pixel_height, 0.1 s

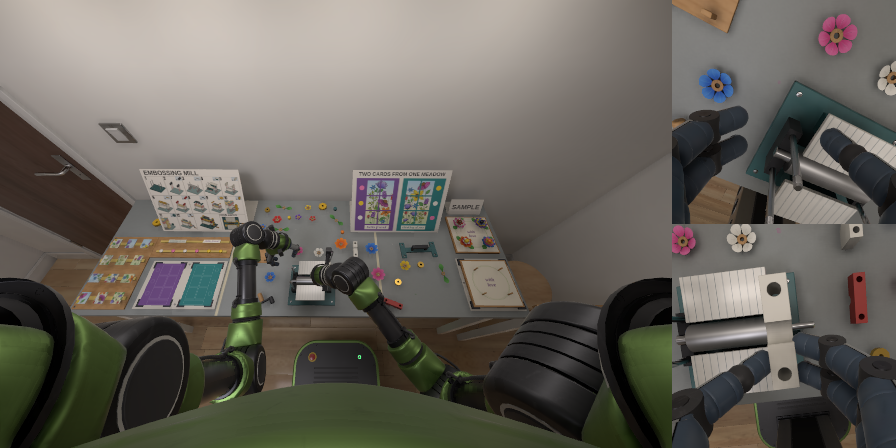R -29 765 271, 2 95 32, 100 -1 -3, 13, tips 0 -16 145, 12 14 146, -12 15 146. L -199 806 359, 0 100 1, 93 0 37, 52, tips 0 35 145, 12 -34 147, -12 -34 146. Base. Head 0 57. Camera 938, 0 84 54, 100 0 0

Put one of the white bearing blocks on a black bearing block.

R327275171500500500488t500513495i500486494m500491496 L284257132t500501500i500500500m500500500 B500500500
